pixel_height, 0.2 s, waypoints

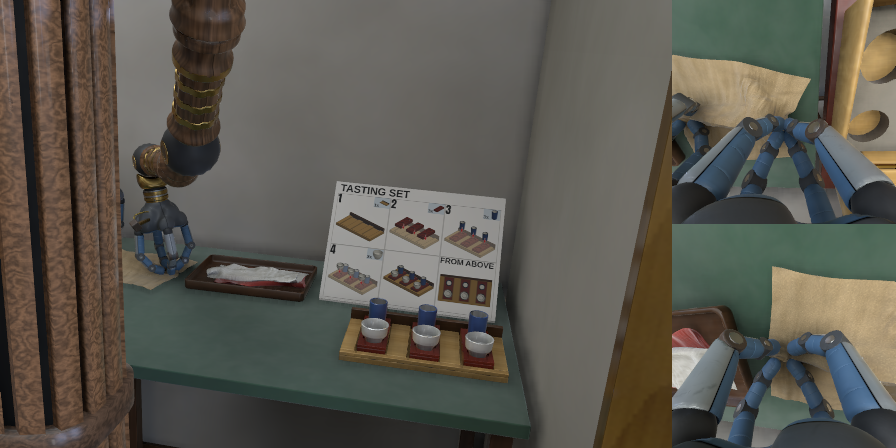R -393 599 1533, 17 98 -4, -49 12 86, 20, tips 0 -21 174, 20 0 172, 0 19 172, -20 0 173. L -579 559 1578, 7 100 -2, -86 5 -50, 2, tips 0 10 180, 11 2 180, -1 -11 180, -11 -2 182. Base. Camera 617, 2 28 96, 100 -6 0

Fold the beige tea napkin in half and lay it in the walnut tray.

R167268016500499501512t500489505i512500506m500513506r488500506 L101243058501500502498t500484491i479498487m501522487r524502485 B500500500
